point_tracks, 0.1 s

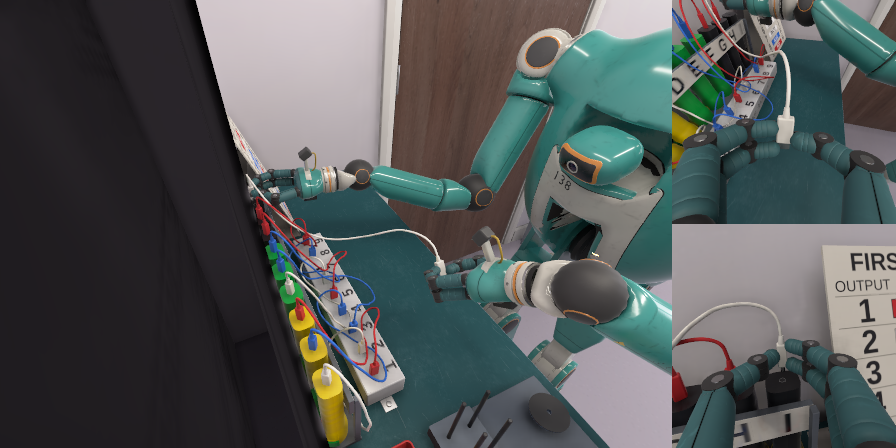R -176 -75 754, -98 16 -14, -21 -63 75, 4, tips 0 -13 144, 12 9 146, -12 8 146. L 183 87 602, -47 4 88, 82 -35 45, 10, tips 0 15 129, 12 -13 130, -12 -11 130. Base. Camera 633, -4 -76 -65
0: (309.0, 181.3, 0.771)
1: (255.6, 192.3, 0.745)
2: (255.2, 186.2, 0.763)
3: (0.000, -0.013, 0.144)
4: (0.012, 0.009, 0.146)
5: (-0.012, 0.008, 0.146)
10: (499.0, 279.4, 0.495)
11: (444.2, 268.6, 0.608)
12: (432.6, 275.5, 0.595)
13: (0.000, 0.015, 0.129)
14: (0.012, -0.013, 0.130)
15: (-0.012, -0.011, 0.130)
base: (0.000, 0.000, 0.000)

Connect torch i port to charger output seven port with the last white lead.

0: (310.5, 183.1, 0.775)
1: (257.6, 194.0, 0.752)
2: (257.3, 189.0, 0.767)
3: (0.000, 0.014, 0.128)
4: (0.012, -0.013, 0.134)
5: (-0.012, -0.013, 0.135)
10: (499.0, 279.5, 0.495)
11: (442.3, 269.8, 0.606)
12: (434.5, 274.5, 0.597)
13: (0.000, 0.006, 0.124)
14: (0.012, -0.004, 0.126)
15: (-0.012, -0.005, 0.128)
